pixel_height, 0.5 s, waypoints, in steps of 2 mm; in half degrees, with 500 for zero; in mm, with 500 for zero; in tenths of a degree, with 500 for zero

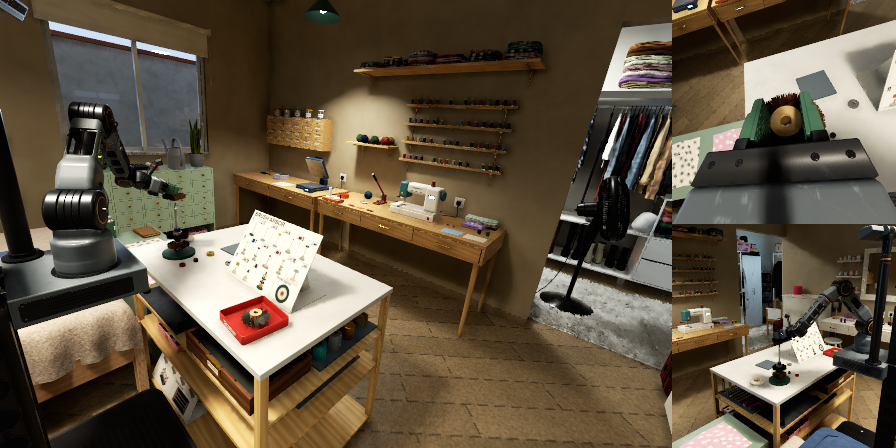R -711 329 1347, 69 36 63, 68 0 -74, 37. Base. Camera 1428, 3 31 95, 100 -8 0

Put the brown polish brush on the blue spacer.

R175206508500499500463 B500500500
